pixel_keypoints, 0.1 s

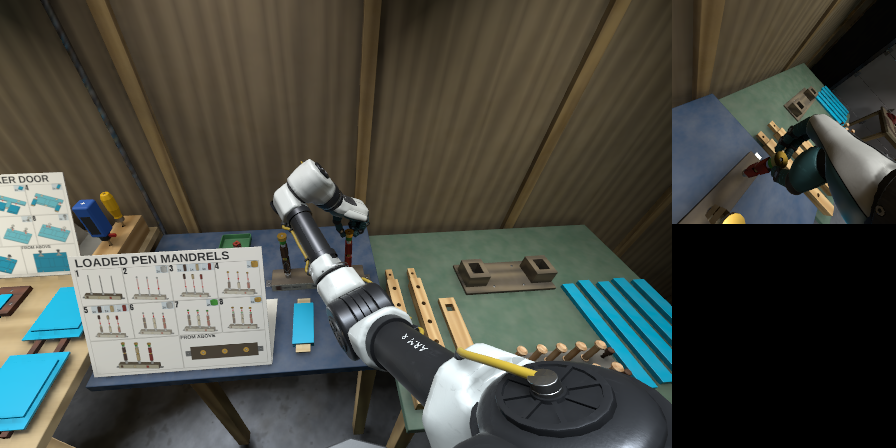R 36 20 810, -1 74 67, 94 -22 26, 16, tips 16 30 124, 24 62 126, 6 60 125, -10 43 56, -22 42 51. Base. Head -33 41. Camera 1557, 0 -75 -66

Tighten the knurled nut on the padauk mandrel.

R513455500508509505517510493t503514496i499492497m500494498r500500500l500500500 B500500500
